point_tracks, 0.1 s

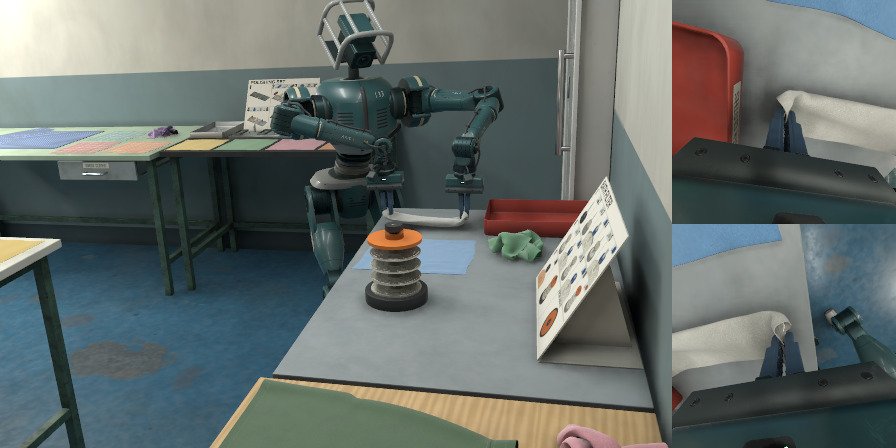R 164 -42 2241, 12 95 29, -96 3 29, 6. L 391 -29 2177, 5 95 31, -96 -4 28, 4. Base. Camera 712, -6 -95 -31
0: (383.7, 172.4, 2.205)
1: (391.4, 209.5, 2.237)
2: (383.3, 209.7, 2.244)
10: (463.7, 175.3, 2.140)
11: (459.4, 213.4, 2.181)
12: (467.3, 213.7, 2.174)
base: (0.000, 0.000, 0.000)

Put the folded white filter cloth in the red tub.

0: (382.8, 164.5, 2.192)
1: (390.8, 201.8, 2.223)
2: (383.0, 202.1, 2.231)
10: (462.9, 166.7, 2.119)
11: (459.0, 205.4, 2.159)
12: (467.1, 205.6, 2.152)
